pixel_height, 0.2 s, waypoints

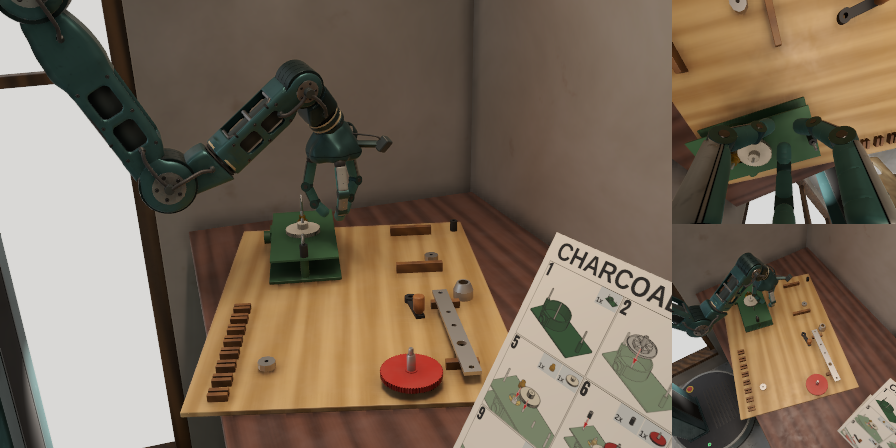R -22 433 1176, -1 100 -5, -70 -4 -71, 26, tips 0 -21 153, 18 11 153, -18 11 152. Base. Camera 562, -2 37 93, 100 5 0

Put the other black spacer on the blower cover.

R361205121500498500499t500500500i500500500m500500500 B500500500
